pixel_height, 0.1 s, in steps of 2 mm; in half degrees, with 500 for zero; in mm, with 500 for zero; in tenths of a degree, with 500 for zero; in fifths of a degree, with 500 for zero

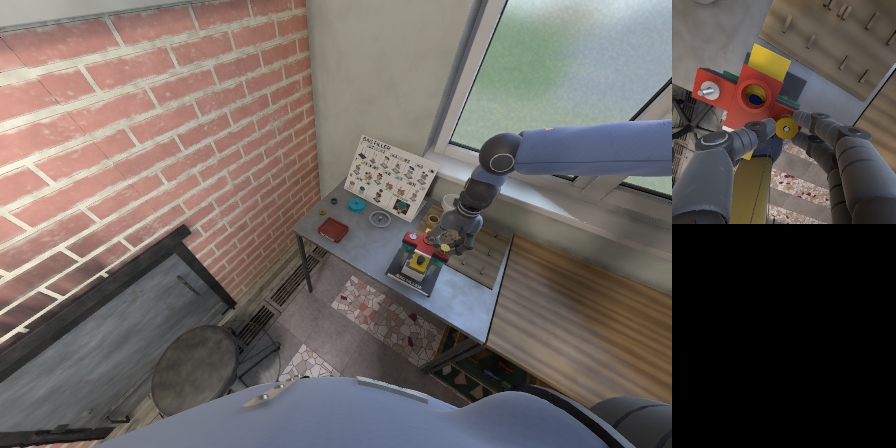R 366 654 442, 0 100 0, 98 0 -21, 18, tips 0 -20 176, 15 21 178, -15 20 178. Base. Head 2 50. Camera 1670, 0 77 64, 100 1 0

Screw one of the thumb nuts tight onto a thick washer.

R444246508500550500485t500514495i500488496m500490497
